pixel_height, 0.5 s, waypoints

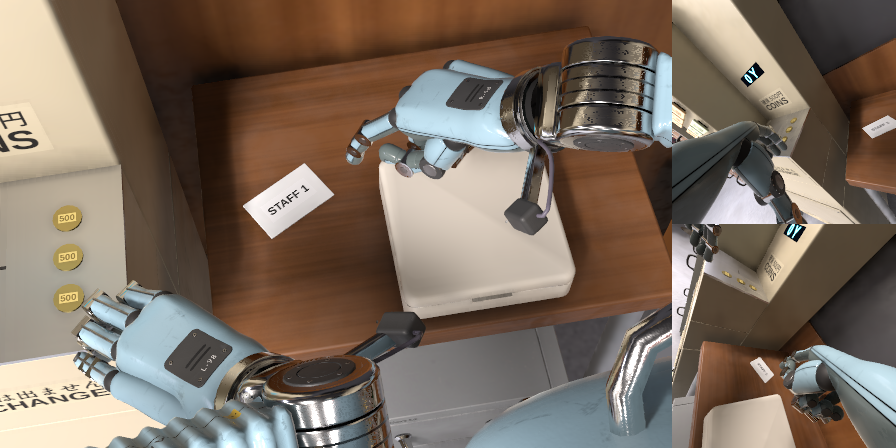R 45 785 495, 13 99 -6, -80 14 58, 0, tips 35 119 86, 32 167 127, 6 63 69, -9 58 62, -21 57 58. L -152 732 287, 0 100 0, 80 0 -59, 108, tips 16 -23 126, 25 -155 127, 6 -155 127, -11 -156 122, -28 -156 103. Camera 952, -5 87 49, 100 5 0

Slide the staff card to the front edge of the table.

R347181092490499474500t500501499i500500501m500500500r500500500l500501498 L190371220500500500500
